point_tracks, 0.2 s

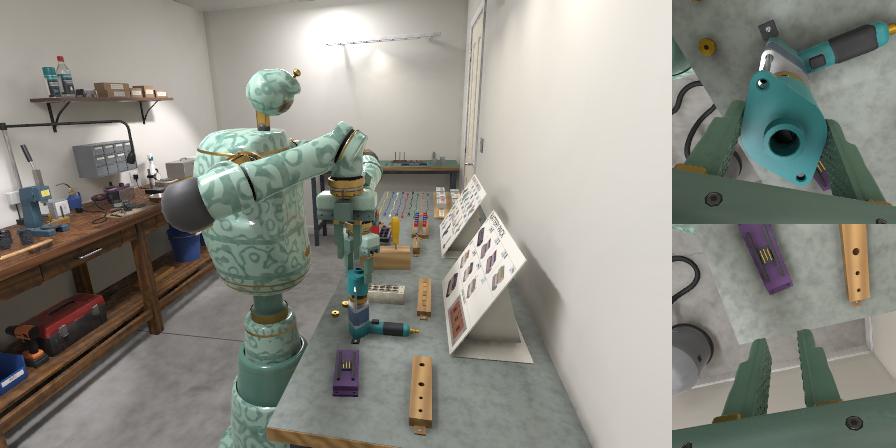R 26 56 789, 4 95 30, 97 3 -23, 22. L 60 138 1055, 2 96 27, 67 19 -71, 58. Base. Camera 613, -4 -95 -29
0: (345.9, 192.6, 0.754)
1: (337.7, 250.6, 0.794)
2: (358.4, 251.6, 0.784)
10: (357.1, 231.5, 1.022)
11: (368.2, 278.5, 1.027)
12: (347.4, 270.4, 1.083)
base: (0.000, 0.000, 0.000)

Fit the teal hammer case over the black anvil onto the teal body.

0: (346.5, 192.9, 0.753)
1: (338.3, 251.0, 0.794)
2: (358.9, 251.9, 0.784)
10: (357.3, 237.6, 1.027)
11: (366.8, 283.8, 1.036)
12: (348.9, 276.6, 1.084)
